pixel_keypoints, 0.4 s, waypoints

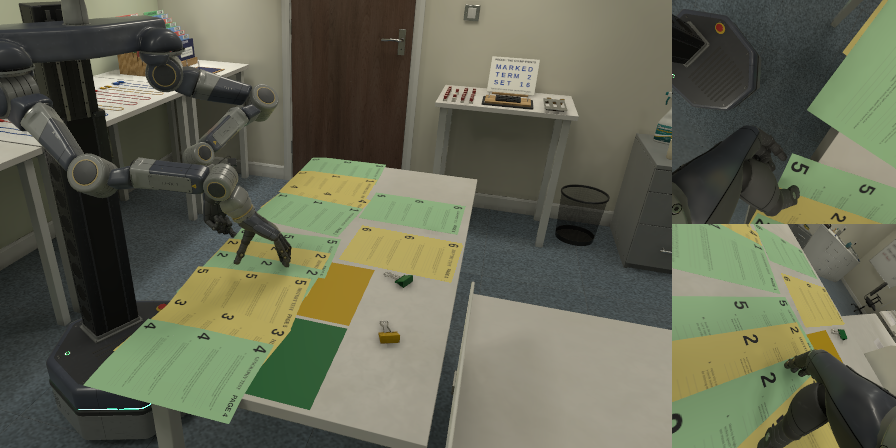R -190 90 1363, -13 93 35, 94 0 35, 96, tips 15 -12 123, 21 105 124, 5 107 125, -12 107 122, -28 104 102. L -282 15 1551, 67 67 -32, 35 -66 -66, 24, tips 15 -20 124, 15 -74 126, 7 -44 74, -10 -41 66, -21 -39 59. Base. Camera 1490, 3 -89 -45

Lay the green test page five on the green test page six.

R429490503402556503447555503t500500500i500501500r500500500l500500500 L385454488412489489409502486t500500501i500500500m500500501r500500499l500500500
